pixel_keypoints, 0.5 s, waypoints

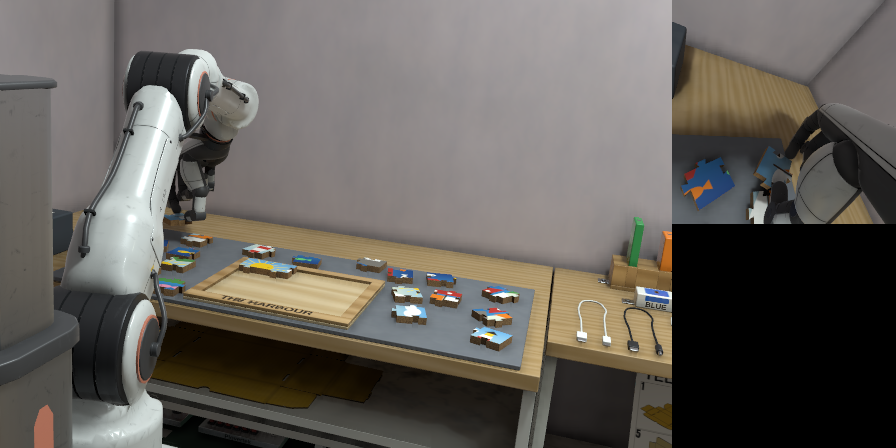R -316 -11 1551, -9 96 25, -59 -25 76, 22, tips 24 36 155, 24 98 156, 9 62 91, -14 58 81, -31 59 73. Base. Camera 434, 8 -97 -24

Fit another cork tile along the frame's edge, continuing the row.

R375416465372505468373500465t501514495i502487495m500502498r500502500l500500499
